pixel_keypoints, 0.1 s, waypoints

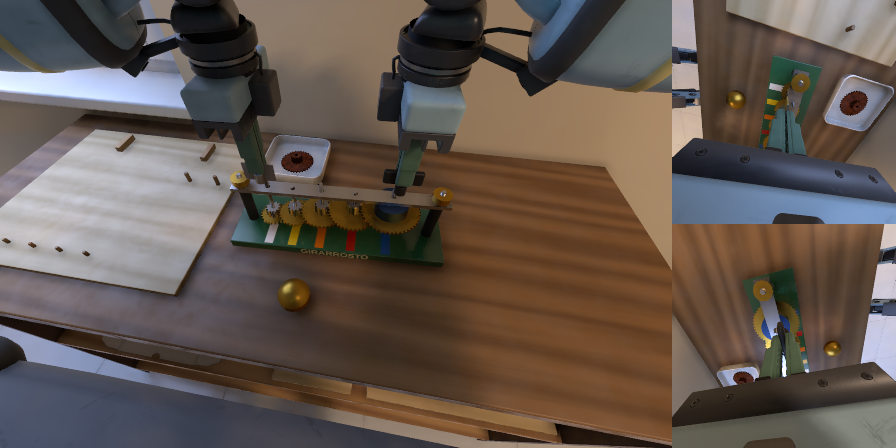R 87 -65 346, 0 61 79, -12 78 -61, 7. L -106 -82 363, 1 61 79, 13 -78 61, 1. Base. Head 9 52. Camera 1195, 0 -61 -79

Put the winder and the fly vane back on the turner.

R589270542564406525565422538 L396259539424394526420405535 B499500501 E499500
